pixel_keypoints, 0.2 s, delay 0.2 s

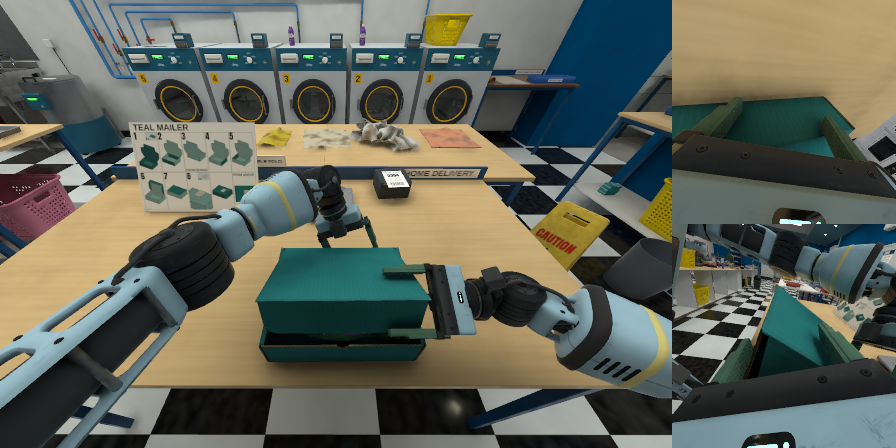R 99 133 393, -100 2 2, -1 -90 43, 92. L 47 74 604, 39 82 42, 91 -29 -28, 110. Base. Head 0 42. Camera 514, 0 -74 -67

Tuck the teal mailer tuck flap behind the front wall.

R622607514559658504551567522 L499484499539530499495548500
